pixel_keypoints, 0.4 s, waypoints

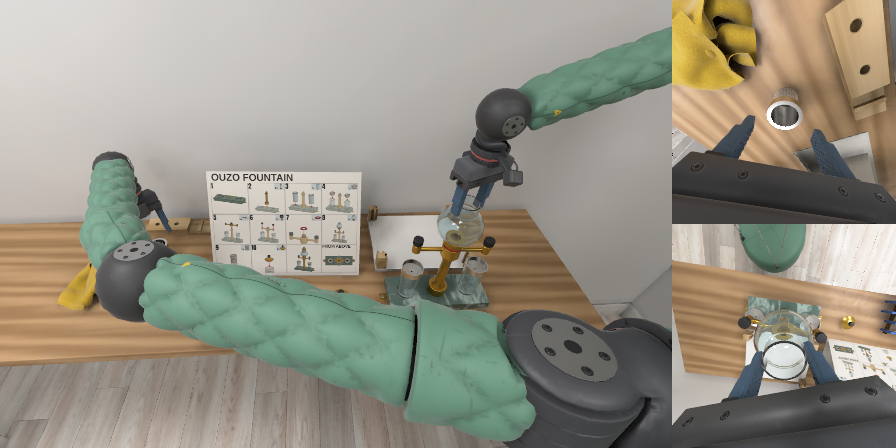R 285 -39 745, -3 72 69, -91 27 -32, 54. L -519 32 977, 17 82 55, 65 -52 56, 78. Base. Camera 816, 2 -72 -69

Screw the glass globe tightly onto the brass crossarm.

R649401500646478471614464530 L296462500 B500500500
